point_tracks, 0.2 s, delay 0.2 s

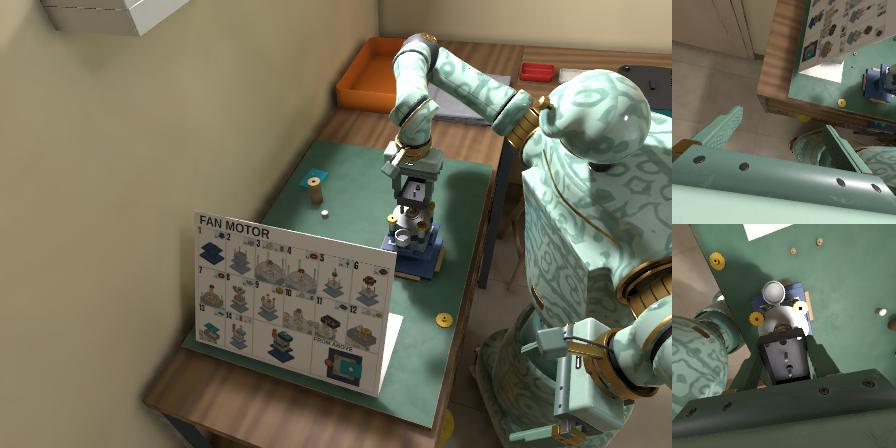R 166 -61 1008, 11 69 72, -91 -22 35, 57. L 242 213 587, -37 50 78, 36 -70 61, 110. Base. Camera 1728, -11 -69 -72
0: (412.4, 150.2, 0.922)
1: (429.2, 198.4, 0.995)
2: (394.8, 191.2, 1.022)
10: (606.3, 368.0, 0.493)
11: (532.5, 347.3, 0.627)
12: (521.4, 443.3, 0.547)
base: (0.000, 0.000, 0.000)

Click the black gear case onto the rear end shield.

0: (412.6, 155.3, 0.931)
1: (426.6, 202.3, 1.006)
2: (397.0, 195.8, 1.029)
10: (606.2, 367.9, 0.493)
11: (532.4, 347.2, 0.627)
12: (521.3, 443.2, 0.547)
